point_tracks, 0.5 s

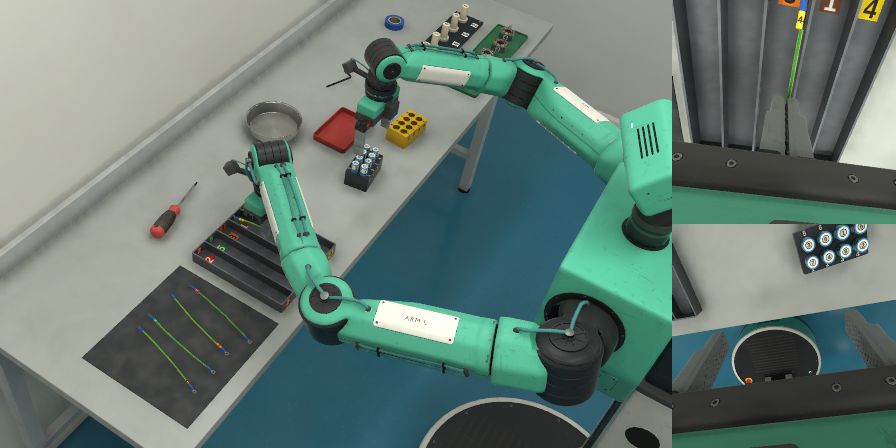R 83 -200 1781, -9 68 73, 53 -58 61, 110. L -152 9 1728, -9 68 73, 55 -57 61, 1. Camera 1364, 9 -68 -73
0: (378.4, 92.9, 1.694)
1: (356.7, 150.1, 1.741)
2: (385.6, 120.7, 1.821)
10: (268.0, 188.5, 1.640)
11: (269.2, 224.4, 1.734)
12: (263.4, 229.9, 1.721)

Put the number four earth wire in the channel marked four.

0: (378.6, 92.8, 1.694)
1: (356.8, 150.0, 1.742)
2: (385.6, 120.6, 1.821)
10: (288.8, 168.6, 1.690)
11: (288.8, 204.8, 1.783)
12: (283.7, 209.8, 1.771)
